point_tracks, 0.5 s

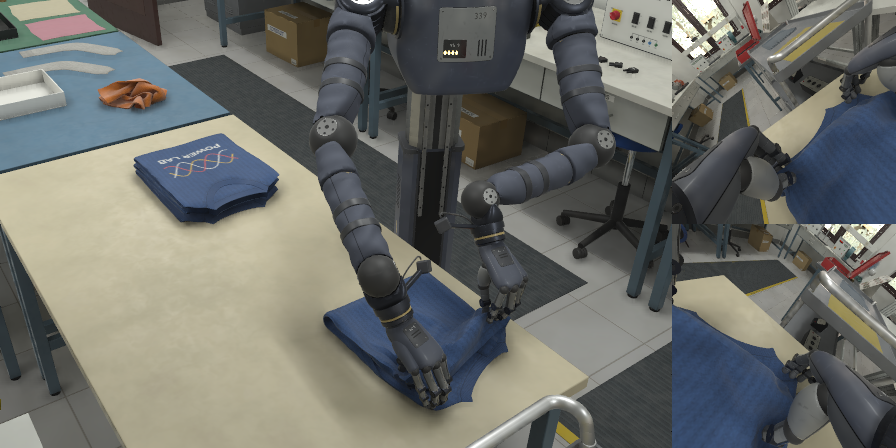R 156 284 1339, 0 79 61, 69 45 -57, 78, tips 15 0 124, 21 93 126, 4 93 126, -13 94 122, -27 94 107. L 298 173 1430, -9 87 49, -50 -47 73, 1, tips 17 -37 124, 22 -55 127, 2 -52 127, -13 -48 122, -27 -49 110. Base. Camera 1783, 0 -84 -54
0: (426.1, 333.4, 1.265)
1: (401.1, 364.5, 1.367)
2: (441.8, 395.3, 1.311)
3: (0.015, 0.000, 0.124)
4: (0.021, 0.093, 0.126)
5: (0.004, 0.093, 0.126)
6: (-0.013, 0.094, 0.122)
7: (-0.027, 0.094, 0.107)
10: (501.8, 260.1, 1.371)
11: (485.7, 309.2, 1.438)
12: (492.9, 315.3, 1.422)
13: (0.017, -0.037, 0.124)
14: (0.022, -0.055, 0.127)
15: (0.002, -0.052, 0.127)
16: (-0.013, -0.048, 0.122)
17: (-0.027, -0.049, 0.110)
base: (0.000, 0.000, 0.000)

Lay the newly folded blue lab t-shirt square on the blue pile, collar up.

0: (425.8, 334.6, 1.267)
1: (400.9, 365.7, 1.369)
2: (441.6, 396.3, 1.313)
7: (-0.027, 0.095, 0.107)
10: (501.8, 260.1, 1.371)
11: (485.9, 309.4, 1.437)
12: (492.6, 315.1, 1.423)
13: (0.021, -0.079, 0.101)
14: (0.018, -0.027, 0.113)
15: (0.005, -0.036, 0.119)
16: (-0.013, -0.047, 0.121)
17: (-0.027, -0.048, 0.110)
